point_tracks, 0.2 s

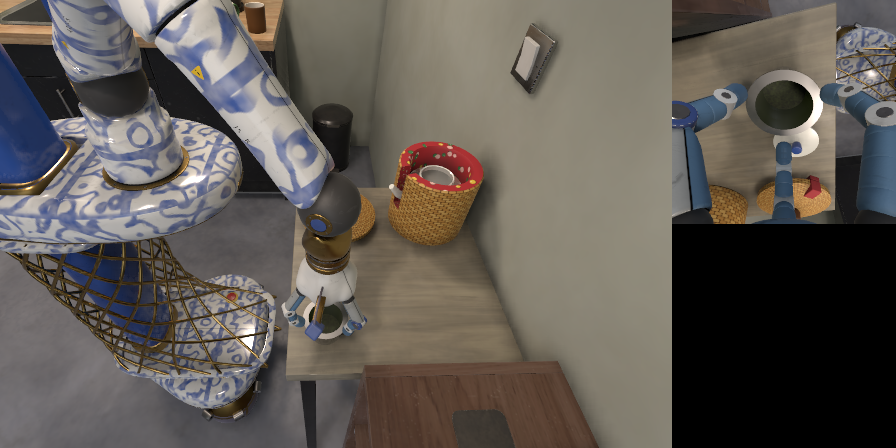R -17 148 574, -3 68 73, -77 -48 41, 75, tips 0 -46 147, 39 23 147, -40 23 147. Base. Camera 591, 4 -68 -73
0: (326.4, 269.5, 0.486)
1: (347.3, 327.7, 0.554)
2: (304.6, 294.7, 0.593)
3: (0.000, -0.046, 0.147)
4: (0.039, 0.023, 0.147)
5: (-0.040, 0.023, 0.147)
base: (0.000, 0.000, 0.000)

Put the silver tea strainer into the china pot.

0: (326.2, 271.5, 0.490)
1: (347.3, 329.3, 0.558)
2: (304.6, 296.2, 0.597)
